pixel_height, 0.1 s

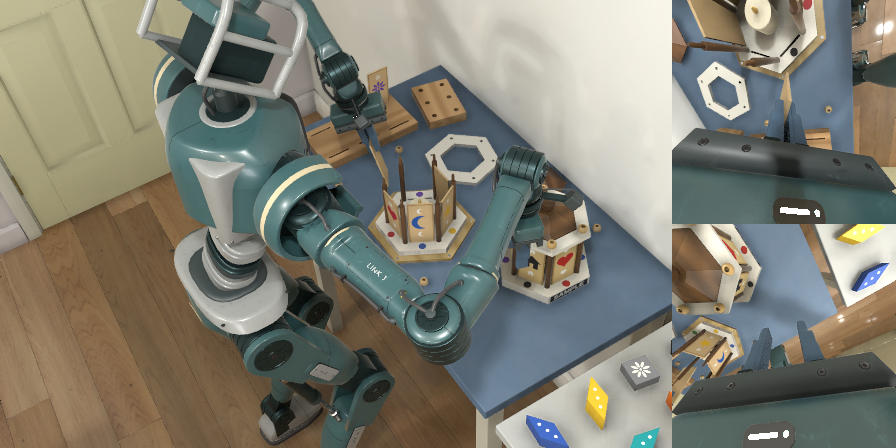R 183 1170 947, 0 100 0, 14 0 -99, 36. L -69 1257 1341, 23 97 -4, -97 23 -1, 4. Base. Camera 1413, -9 74 66, 99 12 0

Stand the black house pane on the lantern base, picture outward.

R517251242 L373148156499518498496 B500500500
